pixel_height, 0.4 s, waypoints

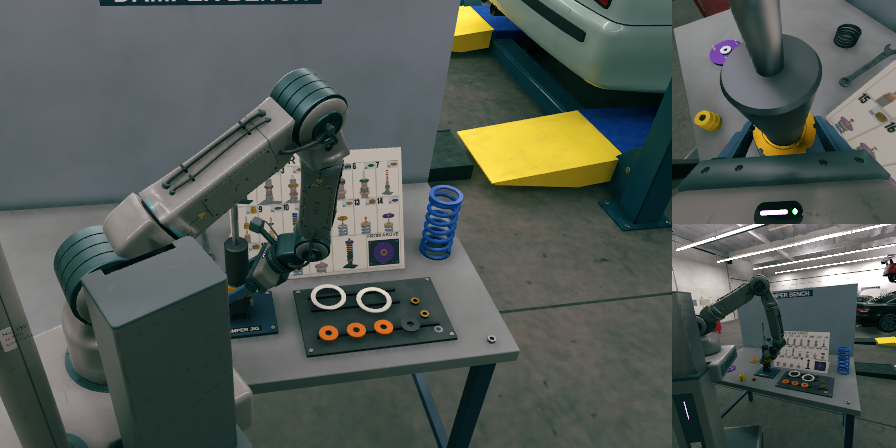R -151 947 991, -69 71 16, 22 0 97, 85. Base. Camera 1053, 4 62 79, 100 -6 0

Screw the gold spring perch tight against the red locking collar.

R237282106500551500492 B500500500
